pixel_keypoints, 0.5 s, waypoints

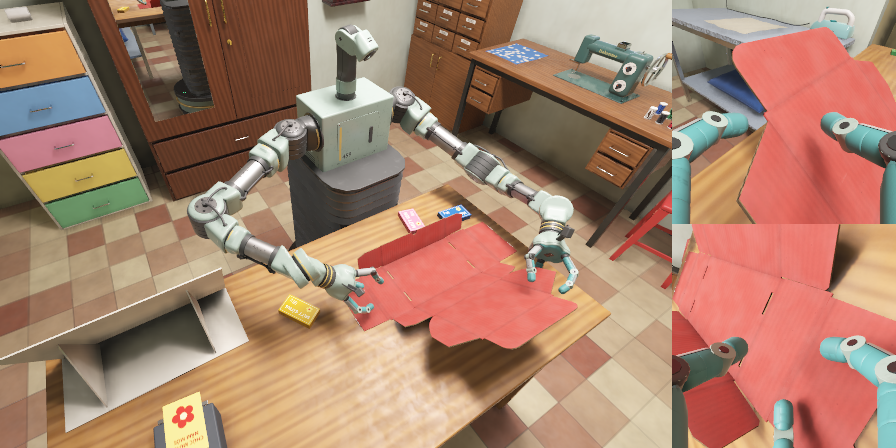R 91 184 978, 74 33 59, -60 71 35, 67, tips 0 -41 147, 36 21 147, -36 21 147. L 522 155 898, -40 81 -43, -80 -53 -27, 67, tips 0 42 147, 35 -20 146, -36 -21 147. Base. Camera 876, 1 -70 -71

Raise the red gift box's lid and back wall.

R499595526539598522521621525t500499500i500500500m500500500 L711527499692569496715598498t500500500i500501500m500500500
